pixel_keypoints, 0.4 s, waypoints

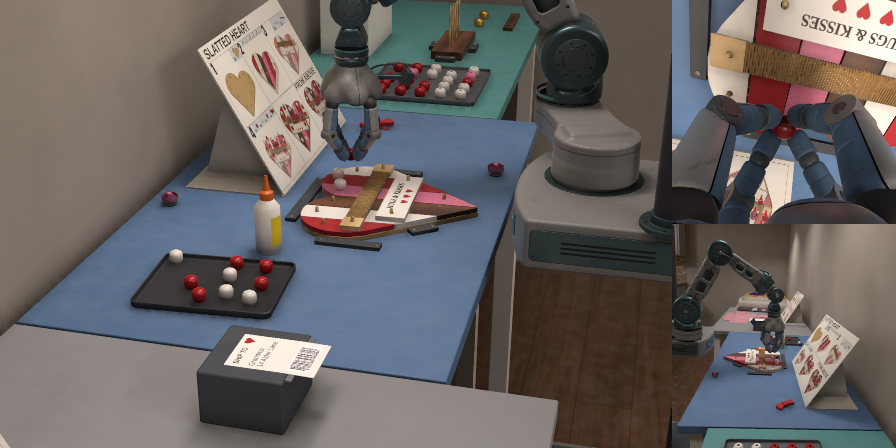R 27 -134 1977, 1 91 41, -72 29 -63, 16, tips 0 -17 157, 17 0 157, 0 18 157, -17 0 157. Base. Camera 783, -1 -91 -41

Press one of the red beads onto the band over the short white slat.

R546291529548382527543387531t500507497i487500494m500487494r512500494 B500500500
